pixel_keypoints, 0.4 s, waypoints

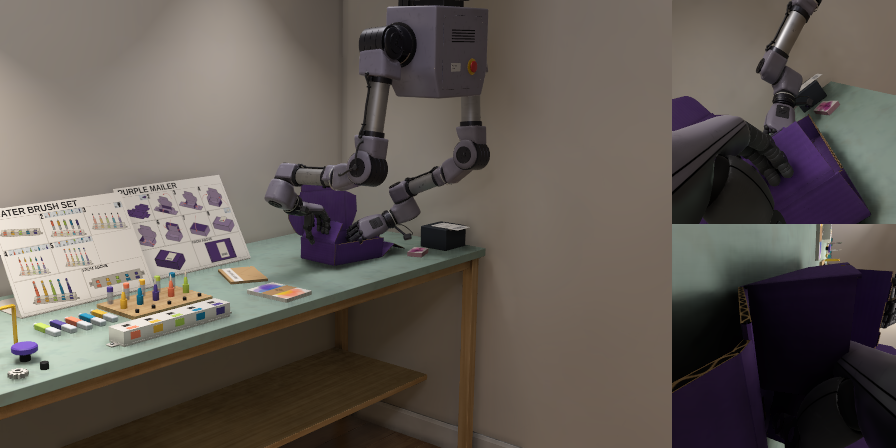R 61 74 3083, -63 51 59, -63 12 -77, 0, tips 16 47 120, 22 59 125, 5 56 124, -11 54 121, -30 55 108. L -54 34 2845, 22 87 44, -61 47 -64, 49, tips 15 -12 125, 23 -75 125, 5 -77 125, -14 -79 122, -35 -79 109. Base. Camera 693, 0 -98 -19

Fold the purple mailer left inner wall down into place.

R542509498520533499516534499t505530481i498477489m500490495r500497498l500499500 L476466503479523504491510502t500496500i500498501m500499501r500502500l500500500 B500500500
